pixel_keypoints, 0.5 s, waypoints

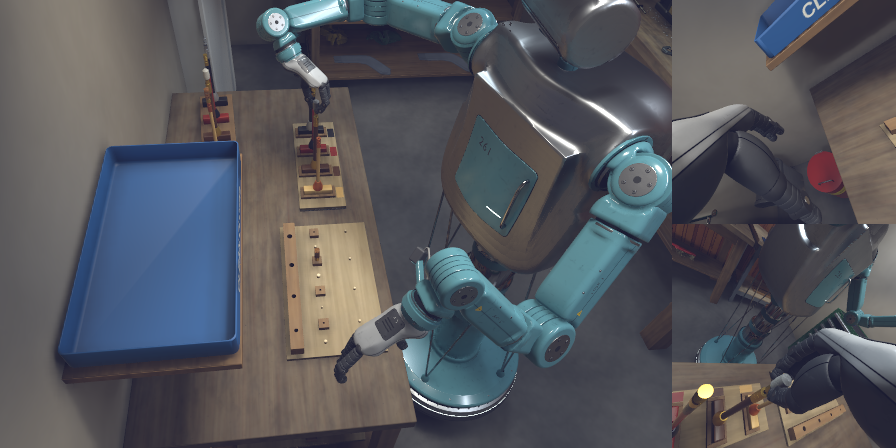R -54 -305 1348, 2 66 75, 80 44 -41, 9, tips 15 36 124, 24 59 125, 7 59 125. L 60 223 871, -4 63 77, 90 -31 30, 96, tips 15 12 123, 21 -106 124, 4 -106 125. Base. Camera 1104, 4 -63 -77

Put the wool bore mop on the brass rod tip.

R476263503475323501482326504t501513496i499494498m499494498 L542645500 B500500500
